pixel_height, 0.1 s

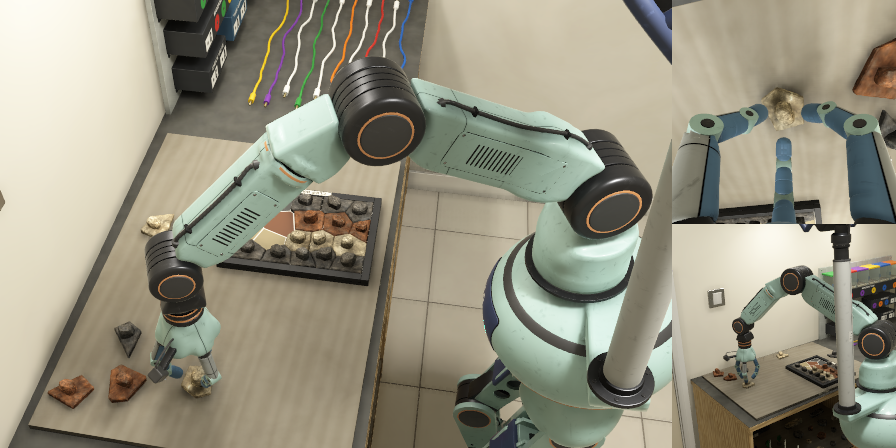R -210 1088 698, 0 100 0, -65 0 76, 39, tips 0 -27 147, 24 14 146, -24 14 147. Base. Camera 1145, 1 73 68, 100 -1 0

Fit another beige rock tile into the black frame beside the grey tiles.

R195372041499501501493t500505500i497498501m505498500 B500500500
